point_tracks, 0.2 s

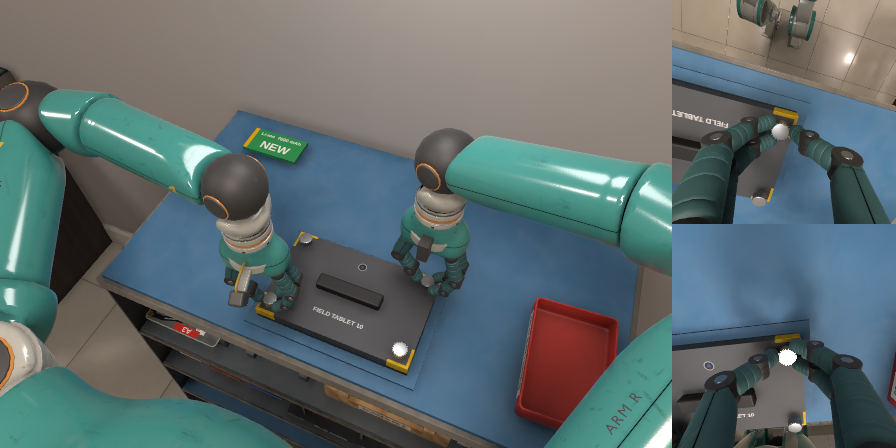R 130 77 754, 3 62 78, 88 35 -31, 12, tips 0 -14 146, 12 14 147, -12 16 147. L -99 102 745, 4 61 79, -98 -14 15, 12, tips 0 14 146, 12 -17 146, -12 -15 147. Base. Camera 700, -4 -61 -79
0: (434.6, 225.0, 0.660)
1: (415.0, 272.3, 0.759)
2: (435.4, 280.5, 0.749)
3: (0.000, -0.014, 0.146)
4: (0.012, 0.014, 0.147)
5: (-0.012, 0.016, 0.147)
10: (252.0, 246.6, 0.649)
11: (255.3, 292.6, 0.747)
12: (276.9, 296.2, 0.742)
13: (0.000, 0.014, 0.146)
14: (0.012, -0.017, 0.146)
15: (-0.012, -0.015, 0.147)
base: (0.000, 0.000, 0.000)

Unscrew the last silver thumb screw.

0: (434.5, 225.7, 0.660)
1: (418.1, 276.1, 0.755)
2: (432.0, 277.7, 0.752)
3: (0.000, 0.000, 0.139)
4: (0.012, 0.003, 0.142)
5: (-0.012, 0.002, 0.143)
10: (252.8, 247.5, 0.649)
11: (259.6, 296.1, 0.743)
12: (273.5, 294.3, 0.744)
13: (0.000, 0.006, 0.142)
14: (0.012, -0.005, 0.143)
15: (-0.012, -0.004, 0.143)
